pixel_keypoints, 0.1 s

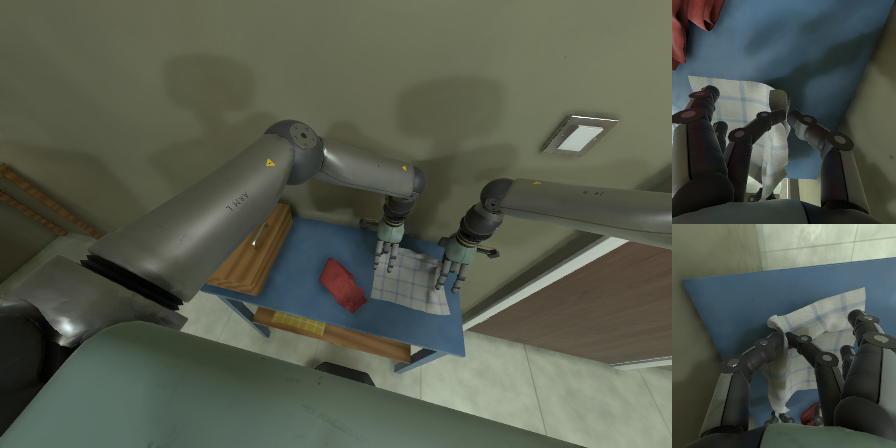R 351 132 719, 0 62 78, -24 76 -60, 0, tips 0 -10 146, 23 77 145, 0 6 148, -23 78 145. L 167 80 765, 0 62 78, 23 -76 61, 0, tips 0 13 144, 23 -78 145, 0 -4 146, -23 -78 145. Base. Camera 727, 0 -62 -79

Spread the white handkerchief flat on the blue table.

R622535514605561513606569513t500527484i500500500m500459471r500500500 L553502524548530522547537522t500476487i500500500m500534475r500500500 B500500500
